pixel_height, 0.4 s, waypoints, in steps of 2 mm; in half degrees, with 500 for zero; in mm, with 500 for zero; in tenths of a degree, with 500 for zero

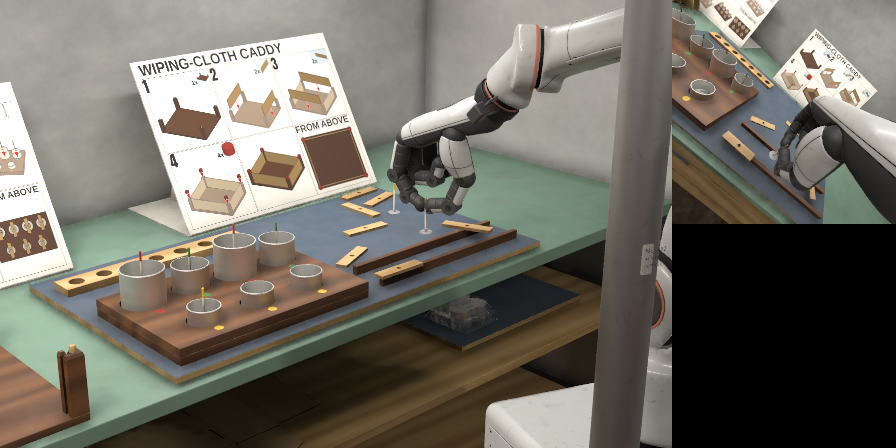R 128 519 1492, -7 99 8, -78 -10 62, 0, tips 24 57 154, 26 76 156, 9 62 95, -14 57 85, -30 58 77. Base. Camera 1413, 0 34 94, 100 1 0

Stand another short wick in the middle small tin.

R379219451500505502501t501505498i501495498m500501495r500501496l500501496 B500500500
